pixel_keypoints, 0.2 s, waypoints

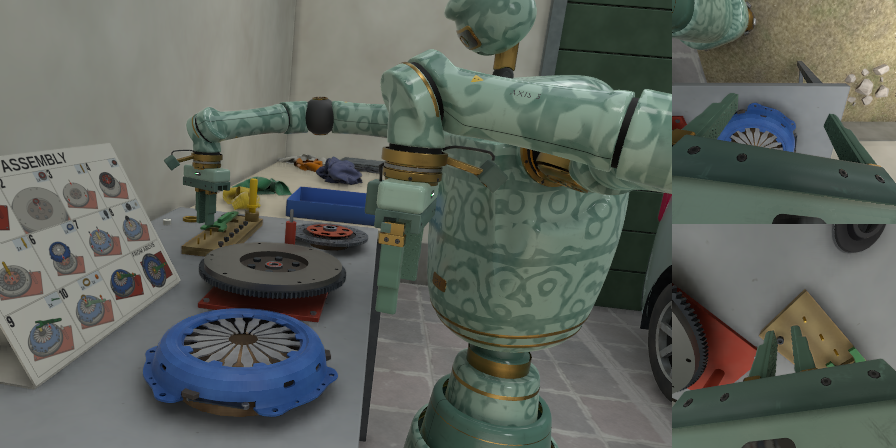R -303 -12 1239, -8 97 22, -80 -19 57, 19. L 71 68 603, -9 97 23, -31 19 -93, 110. Base. Camera 386, 9 -97 -23

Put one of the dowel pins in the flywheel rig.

R364419518368497518357493517 L574431500548615500572565500 B499500500
